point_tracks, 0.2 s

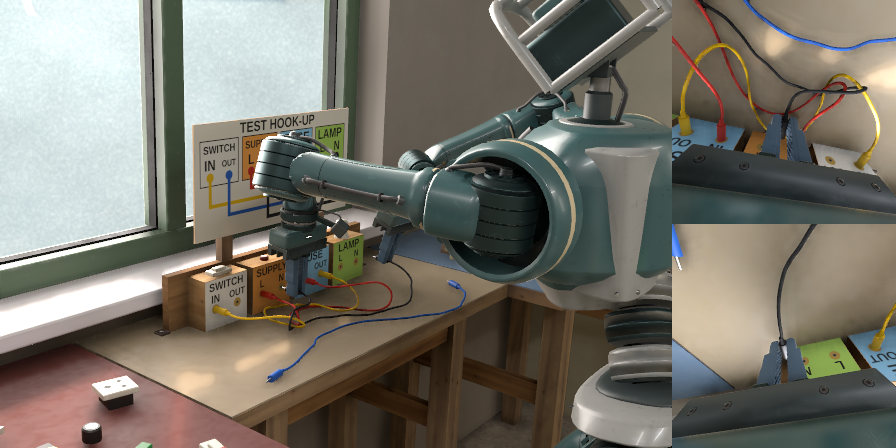R 105 68 1714, -27 86 43, -64 17 -75, 10. L -74 119 1507, -6 96 29, -63 19 -75, 10. Base. Camera 554, 3 -97 -25
0: (402.2, 205.6, 1.662)
1: (388.9, 253.7, 1.725)
2: (380.5, 256.5, 1.703)
10: (297.7, 225.6, 1.473)
11: (289.5, 289.4, 1.496)
12: (300.2, 285.3, 1.518)
base: (0.000, 0.000, 0.000)

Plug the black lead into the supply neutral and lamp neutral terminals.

0: (394.0, 210.2, 1.655)
1: (379.5, 258.8, 1.714)
2: (373.8, 260.8, 1.699)
10: (300.1, 226.8, 1.494)
11: (294.4, 289.2, 1.520)
12: (301.6, 286.5, 1.535)
